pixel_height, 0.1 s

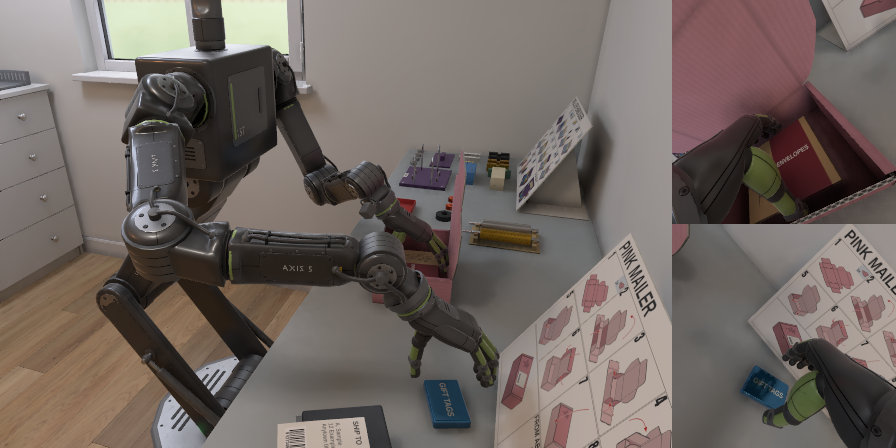R 165 519 594, 2 100 0, 100 -2 0, 81, tips 15 -1 124, 21 95 125, 4 95 125, -12 96 122, -28 96 106. L 166 555 960, 4 100 -2, -98 5 19, 96, tips 14 19 119, 21 -113 120, 5 -111 123, -12 -111 120, -28 -102 103. Base. Camera 590, 0 42 91, 100 1 0

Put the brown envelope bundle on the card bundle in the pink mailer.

R447368071500500500499t500500500i501500500m500500500r500500500l500501500 L413259054500500500500t500501500i500501501m500499500r500500500l500500500 B500500500
